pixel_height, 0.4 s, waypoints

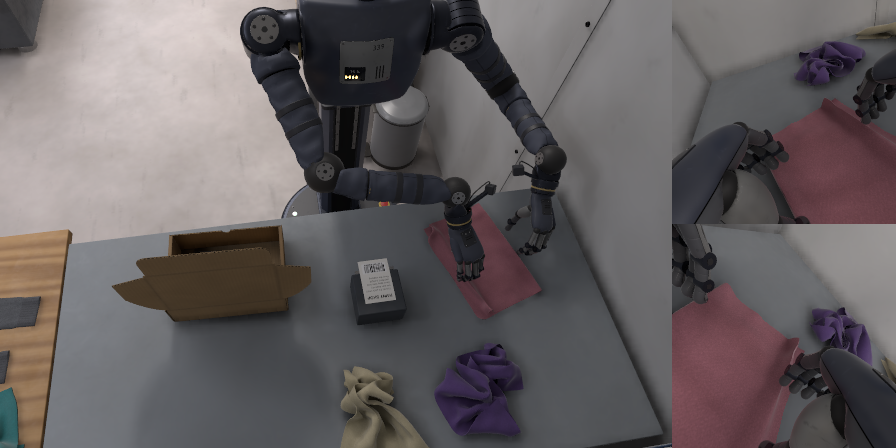R 363 1144 542, -1 100 0, 45 1 -89, 60, tips 15 9 124, 21 84 125, 4 84 125, -13 85 122, -28 87 110. L 506 1128 603, -34 93 -15, -25 7 97, 60, tips 15 -10 124, 21 -84 126, 4 -84 125, -13 -85 122, -28 -87 109. Base. Camera 1196, 2 87 49, 100 -3 0

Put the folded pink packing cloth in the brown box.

R461265016500502499501t500500500i500500500m500500500r500500500l501500500 L515237068500500500501t500500500i500500500m500500500r500500500l500500500 B500500500
